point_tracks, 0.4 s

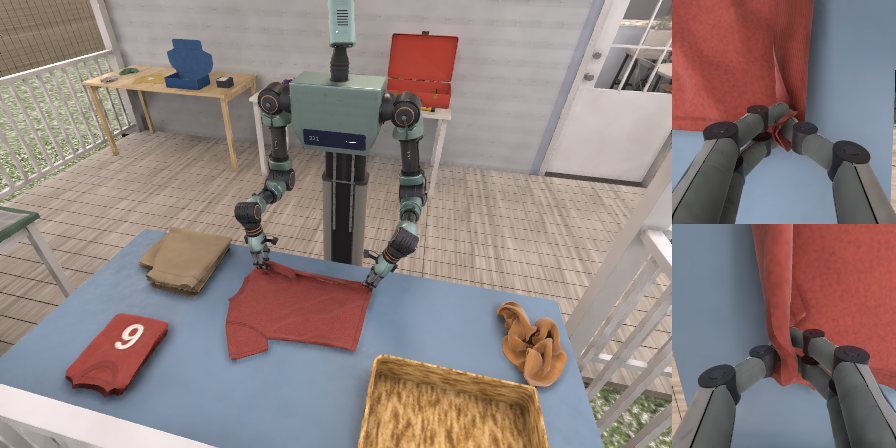R -265 152 1350, 14 82 55, -23 57 -79, 0, tips 0 -5 146, 12 6 147, -12 5 147. L 111 209 1280, -45 66 60, 22 -57 79, 0, tips 0 4 144, 12 -4 147, -12 -1 146. Base. Camera 1761, 1 -81 -59
0: (255.9, 238.0, 1.284)
1: (265.2, 261.9, 1.358)
2: (263.2, 265.4, 1.342)
3: (0.000, -0.005, 0.146)
4: (0.012, 0.006, 0.147)
5: (-0.012, 0.005, 0.147)
10: (384.2, 261.5, 1.208)
11: (366.8, 279.7, 1.288)
12: (365.9, 283.7, 1.272)
13: (0.000, 0.004, 0.144)
14: (0.012, -0.004, 0.147)
15: (-0.012, -0.001, 0.146)
base: (0.000, 0.000, 0.000)

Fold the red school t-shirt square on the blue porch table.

0: (251.1, 250.2, 1.253)
1: (263.1, 268.3, 1.345)
2: (261.1, 272.7, 1.332)
3: (0.000, 0.028, 0.122)
4: (0.012, -0.021, 0.131)
5: (-0.012, -0.024, 0.130)
10: (381.1, 274.6, 1.178)
11: (365.6, 287.2, 1.274)
12: (364.6, 292.0, 1.261)
13: (0.000, -0.026, 0.123)
14: (0.012, 0.023, 0.131)
15: (-0.012, 0.024, 0.131)
